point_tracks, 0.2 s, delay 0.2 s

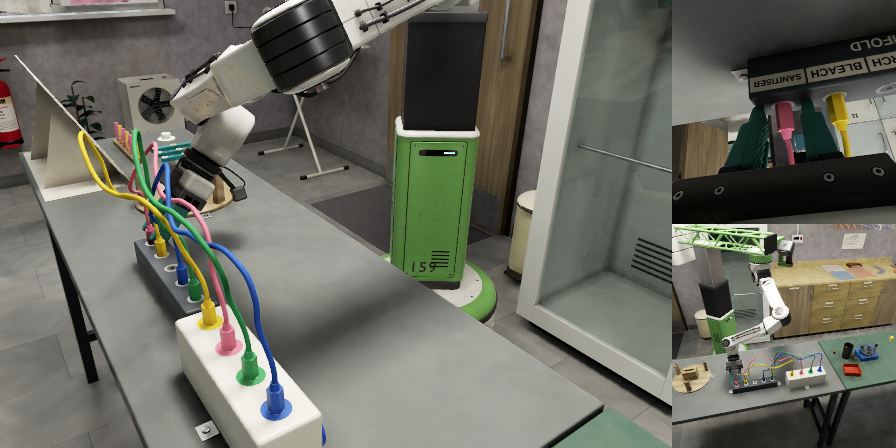R -309 13 937, -55 83 -1, 55 36 -75, 34. Base. Camera 1300, 0 -90 -43
0: (193.9, 172.6, 0.938)
1: (150.6, 225.1, 0.958)
2: (160.3, 236.8, 0.917)
base: (0.000, 0.000, 0.000)

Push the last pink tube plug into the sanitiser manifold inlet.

0: (216.6, 149.3, 0.939)
1: (167.4, 200.6, 0.955)
2: (189.4, 215.8, 0.901)
